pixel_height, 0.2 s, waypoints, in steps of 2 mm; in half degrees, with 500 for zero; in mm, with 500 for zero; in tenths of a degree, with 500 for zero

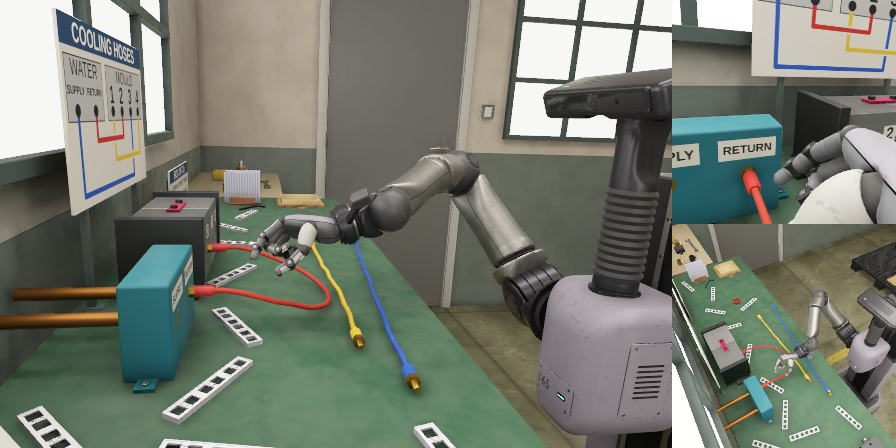R -92 211 651, -57 61 -55, -80 -25 54, 23, tips 13 14 104, 13 64 105, 5 37 62, -8 34 56. Base. Camera 1184, 1 23 97, 100 -4 0

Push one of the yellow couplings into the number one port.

R286262485499476501501t500499500i500500500m500500500r500500499
